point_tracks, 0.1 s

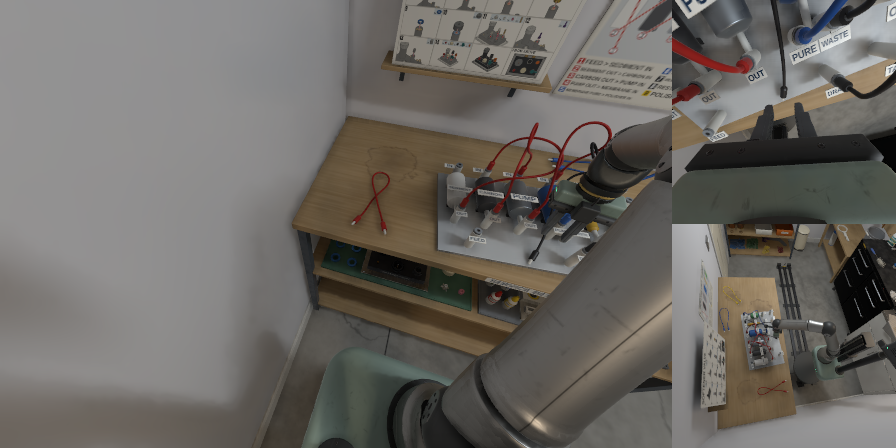R 515 20 615, 0 68 74, 85 39 -35, 30. Base. Camera 1422, 0 -59 -81
0: (592.5, 192.5, 0.527)
1: (543.2, 227.4, 0.624)
2: (567.5, 235.8, 0.606)
base: (0.000, 0.000, 0.000)

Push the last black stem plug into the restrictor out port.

0: (582.7, 200.0, 0.550)
1: (536.5, 233.9, 0.644)
2: (559.8, 242.5, 0.626)
